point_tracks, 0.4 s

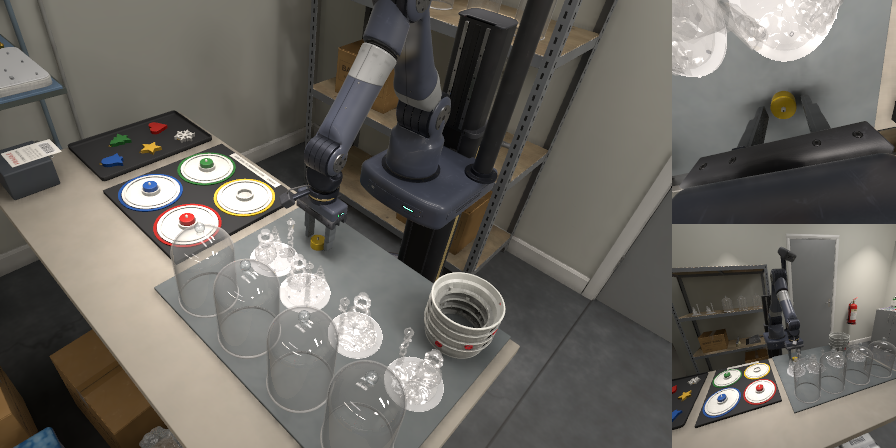R -39 32 1078, -8 75 65, -72 -50 49, 50. Base. Camera 763, 8 -75 -65
0: (321.4, 195.6, 0.999)
1: (328.8, 244.7, 1.061)
2: (307.6, 229.1, 1.095)
base: (0.000, 0.000, 0.000)

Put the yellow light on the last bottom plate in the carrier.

0: (321.1, 195.8, 0.999)
1: (322.1, 240.1, 1.071)
2: (313.4, 233.7, 1.084)
